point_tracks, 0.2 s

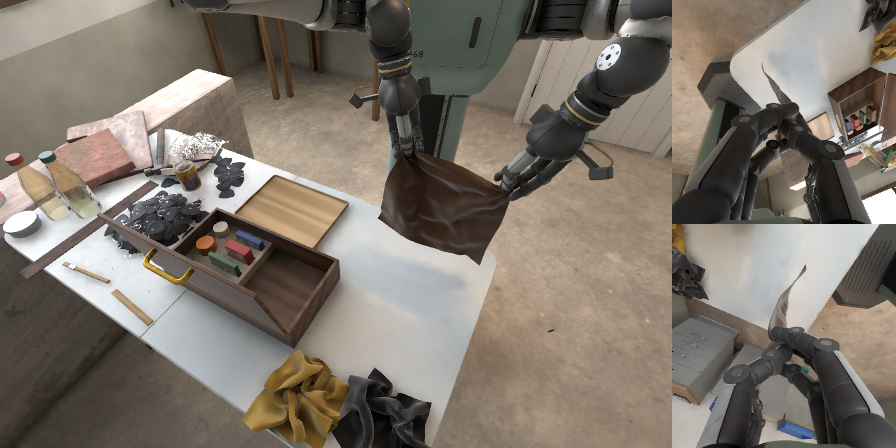R 147 -152 729, 25 83 51, 13 -55 83, 0, tips 0 0 141, 23 -5 143, 0 14 149, -23 -8 143. L 313 -72 643, -30 58 76, -87 16 -46, 0, tips 0 3 144, 23 7 143, 0 -11 150, -23 7 143. Base. Camera 729, -4 -67 -74
0: (397.5, 88.4, 0.669)
1: (407.2, 150.2, 0.721)
2: (406.9, 146.5, 0.738)
3: (0.000, 0.000, 0.141)
4: (0.023, -0.005, 0.143)
5: (0.000, 0.014, 0.149)
6: (-0.023, -0.008, 0.143)
10: (561.4, 131.5, 0.552)
11: (505.9, 183.8, 0.639)
12: (513.1, 182.6, 0.648)
13: (0.000, 0.003, 0.144)
14: (0.023, 0.007, 0.143)
15: (0.000, -0.011, 0.150)
16: (-0.023, 0.007, 0.143)
base: (0.000, 0.000, 0.000)

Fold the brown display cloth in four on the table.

0: (397.6, 88.0, 0.669)
1: (407.3, 149.8, 0.721)
2: (406.9, 146.1, 0.738)
3: (0.000, 0.008, 0.137)
5: (0.000, -0.002, 0.143)
6: (-0.023, -0.008, 0.142)
10: (561.3, 130.9, 0.552)
11: (505.8, 183.3, 0.639)
12: (513.2, 182.1, 0.648)
13: (0.000, -0.010, 0.137)
15: (0.000, 0.008, 0.142)
